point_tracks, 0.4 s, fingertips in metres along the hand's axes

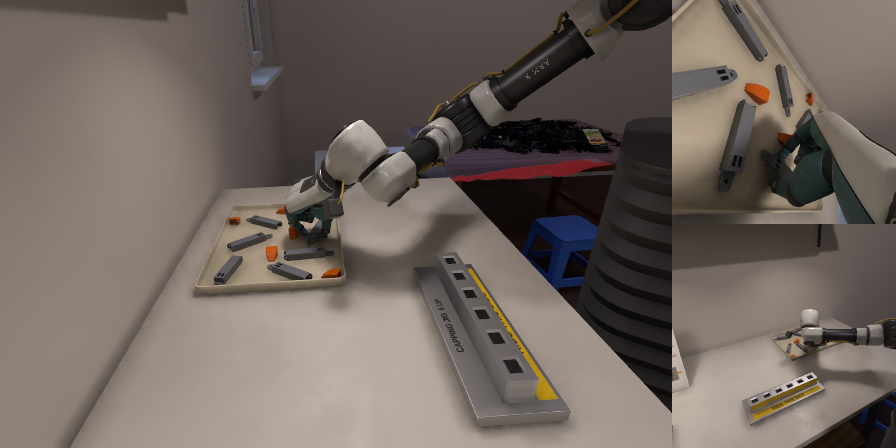R -44 15 762, 14 64 75, -97 -8 25, 12, tips 15 28 124, 15 65 126, 6 43 74, -10 40 66, -21 39 59. Base. Camera 366, -4 -90 -44
0: (299.6, 186.7, 0.671)
1: (320.0, 231.2, 0.758)
2: (304.6, 229.8, 0.766)
3 thumb: (0.015, 0.028, 0.124)
4 index: (0.015, 0.065, 0.126)
5 middle: (0.006, 0.043, 0.074)
6 ring: (-0.010, 0.040, 0.066)
7 little: (-0.021, 0.039, 0.059)
base: (0.000, 0.000, 0.000)

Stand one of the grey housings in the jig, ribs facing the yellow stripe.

0: (299.6, 187.0, 0.672)
1: (317.2, 231.2, 0.760)
2: (307.5, 230.3, 0.765)
3 thumb: (0.015, 0.034, 0.124)
4 index: (0.016, 0.057, 0.126)
5 middle: (0.006, 0.043, 0.073)
6 ring: (-0.010, 0.040, 0.065)
